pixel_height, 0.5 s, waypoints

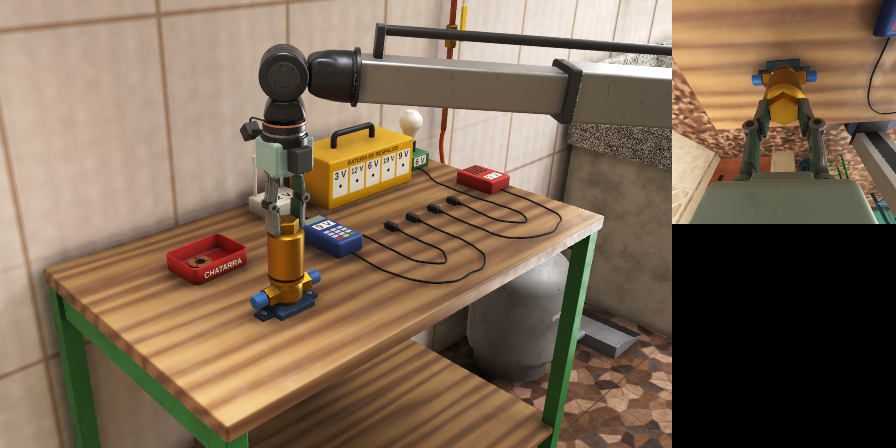R -70 448 981, 0 100 0, 75 0 66, 35. Camera 602, 1 42 91, 100 -2 0

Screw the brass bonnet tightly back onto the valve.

R285220153500630500465
